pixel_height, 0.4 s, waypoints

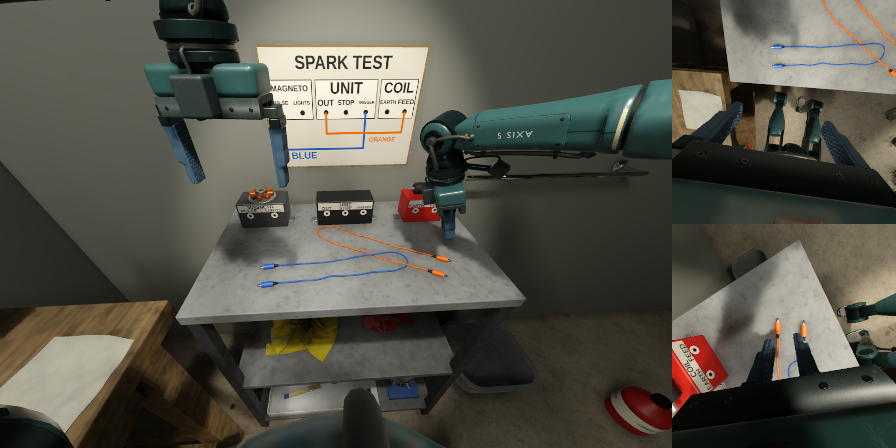R 248 304 394, 29 95 -6, -22 1 -98, 27. L -130 125 280, 0 100 0, 100 0 -9, 110. Camera 419, 0 60 80, 100 0 0

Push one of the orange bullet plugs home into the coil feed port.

R443244051499526496500 L237174293500500500500
